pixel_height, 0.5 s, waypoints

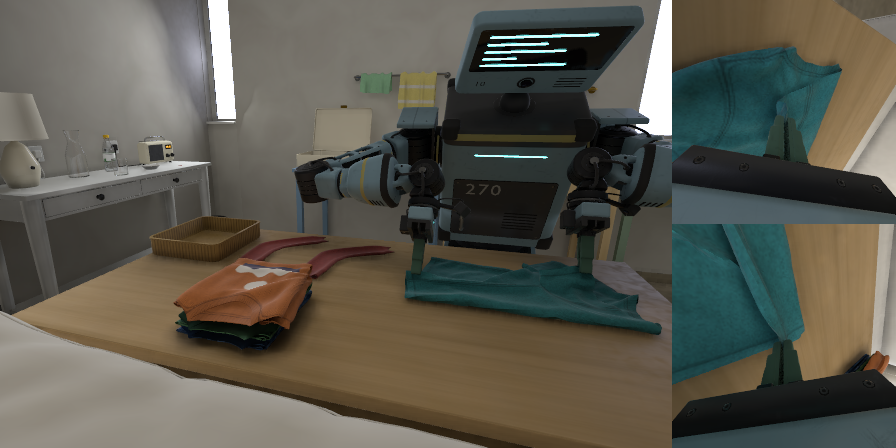R 169 309 747, -17 84 -51, -28 -54 -79, 2. L 496 291 708, -14 90 -41, -28 -44 -85, 4. Base. Camera 354, 0 27 96, 100 0 0

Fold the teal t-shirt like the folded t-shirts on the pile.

R415277025494500502501 L580282028497500501501
